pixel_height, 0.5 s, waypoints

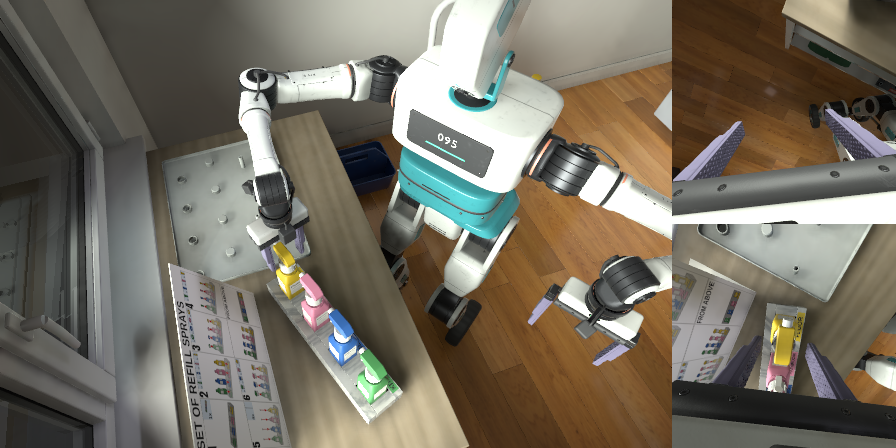R -142 951 550, 0 100 0, 80 0 60, 70. L 451 914 330, 0 100 0, -78 0 63, 128. Base. Camera 1168, -2 83 56, 100 2 0

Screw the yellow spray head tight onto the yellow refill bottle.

R278238273 L565337254 B500500500
